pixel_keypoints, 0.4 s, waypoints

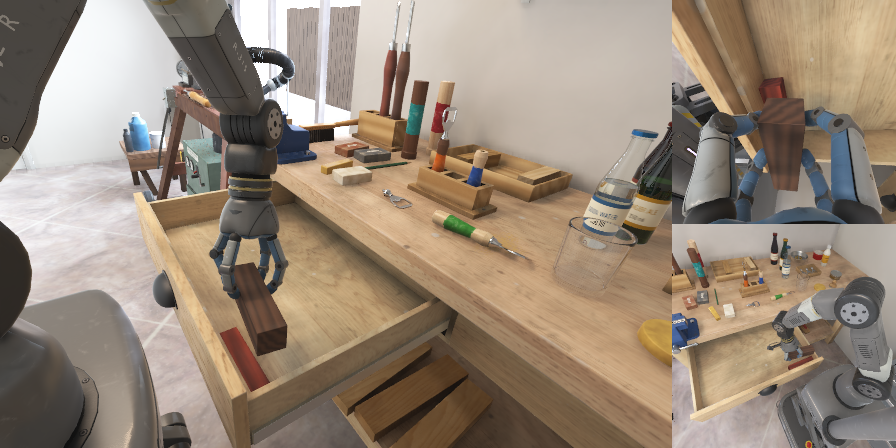R -130 87 509, -7 98 18, 95 12 -28, 53, tips 0 -33 123, 33 0 123, 0 33 123, -32 0 122. Camera 1177, 7 -88 -47

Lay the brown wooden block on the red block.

R414477506395590503428602507t500514496i479500492m500479492r521500493
